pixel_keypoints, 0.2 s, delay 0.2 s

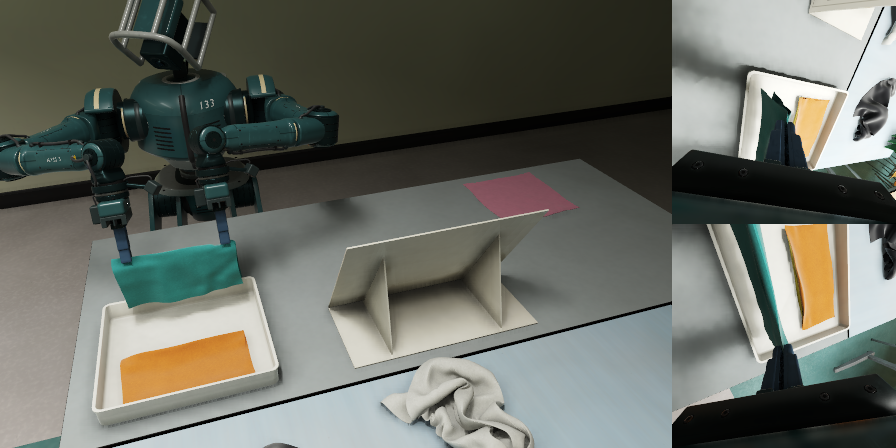R -431 66 1093, 13 97 21, 27 17 -95, 2. L -238 30 1138, 13 97 21, 27 17 -95, 2. Base. Camera 807, -2 -85 -53

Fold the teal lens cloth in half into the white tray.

R271490465284578458283580463 L376464467387551465386548460 B500500500
